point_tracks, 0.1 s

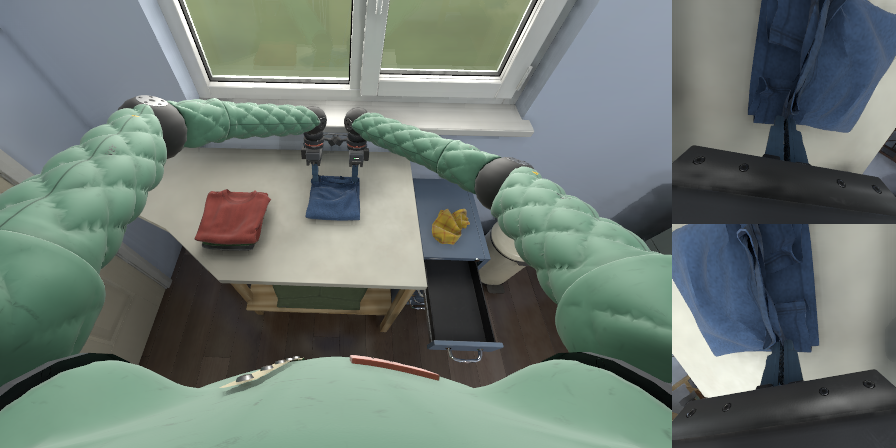R 69 -169 1068, -1 78 62, 3 -62 78, 3. L -76 -174 1070, -1 79 62, -3 62 -78, 4. Base. Head 0 57. Camera 1638, 0 -53 -85
0: (355.3, 146.4, 0.993)
1: (353.7, 178.8, 1.059)
2: (353.5, 175.6, 1.077)
10: (313.3, 145.2, 0.996)
11: (314.2, 177.7, 1.061)
12: (314.8, 174.5, 1.080)
base: (0.000, 0.000, 0.000)
head: (-0.002, 1.001)

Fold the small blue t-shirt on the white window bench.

0: (355.2, 146.2, 0.995)
1: (353.6, 177.9, 1.065)
2: (353.5, 174.7, 1.082)
10: (313.4, 145.2, 0.998)
11: (314.5, 176.8, 1.068)
12: (314.9, 173.9, 1.083)
head: (0.000, 1.000)
